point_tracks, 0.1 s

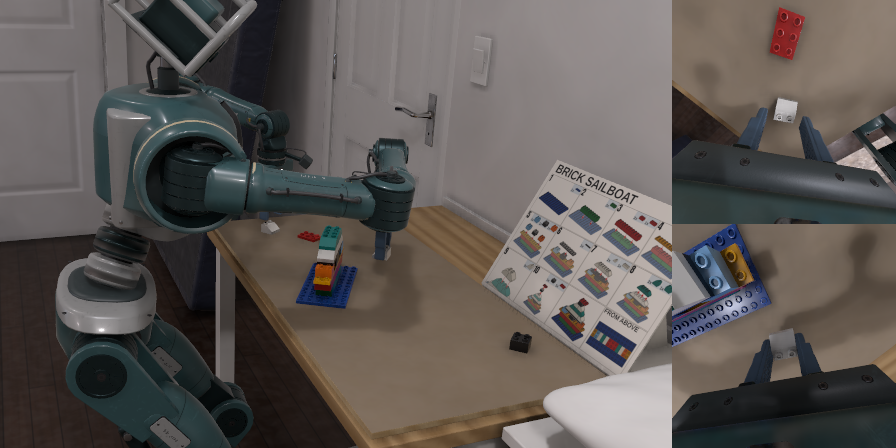R 97 56 1632, -6 94 34, 31 -31 90, 31. L -152 -29 1841, -4 94 33, -53 26 -81, 46. Base. Camera 650, 5 -94 -33
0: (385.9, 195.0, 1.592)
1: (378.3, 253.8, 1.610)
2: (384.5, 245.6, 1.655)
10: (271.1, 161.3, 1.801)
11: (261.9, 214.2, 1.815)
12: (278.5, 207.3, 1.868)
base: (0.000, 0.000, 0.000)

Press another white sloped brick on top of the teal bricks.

0: (384.8, 182.8, 1.582)
1: (377.4, 241.3, 1.604)
2: (383.2, 235.0, 1.641)
10: (271.1, 161.3, 1.801)
11: (261.9, 214.2, 1.815)
12: (278.6, 207.3, 1.868)
